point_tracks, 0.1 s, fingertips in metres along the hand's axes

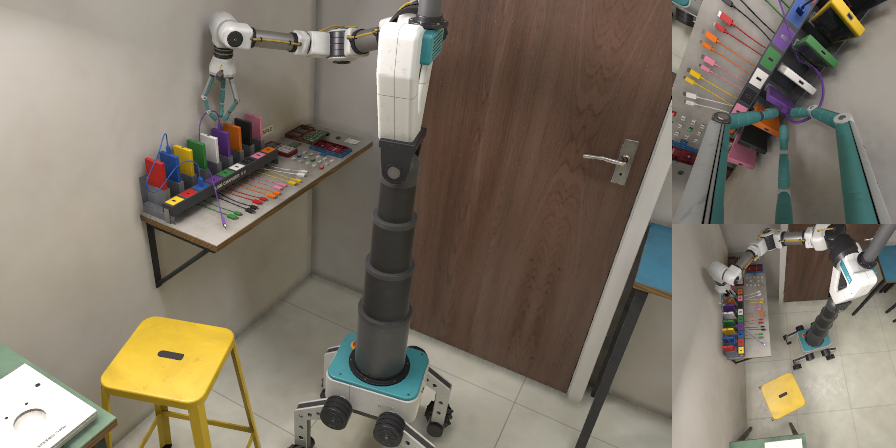R -378 -352 1875, -16 81 57, -88 -38 28, 22, tips 0 -17 200, 15 9 199, -15 9 199. Base. Camera 1737, 4 -85 -52
0: (220.9, 80.5, 1.806)
1: (224.5, 117.4, 1.869)
2: (214.0, 113.3, 1.881)
3 thumb: (0.000, -0.017, 0.200)
4 index: (0.015, 0.009, 0.199)
5 middle: (-0.015, 0.009, 0.199)
base: (0.000, 0.000, 0.000)

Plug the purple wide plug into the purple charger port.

0: (221.0, 79.8, 1.804)
1: (224.5, 116.6, 1.867)
2: (214.2, 112.6, 1.879)
